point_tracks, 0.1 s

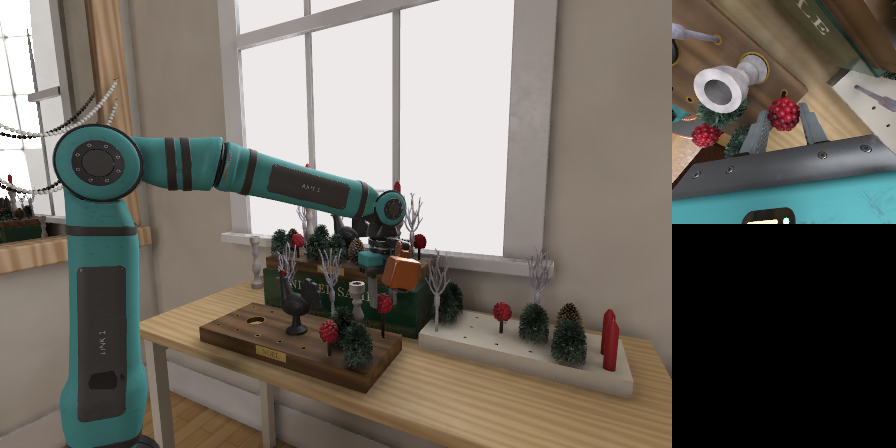R 113 183 872, 2 99 14, 92 -7 37, 41. Camera 445, -2 -99 -15
0: (382.2, 250.5, 0.855)
1: (371.0, 301.6, 0.861)
2: (393.2, 297.7, 0.883)

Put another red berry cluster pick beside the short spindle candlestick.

0: (382.3, 252.9, 0.856)
1: (372.0, 303.8, 0.863)
2: (392.5, 300.2, 0.883)
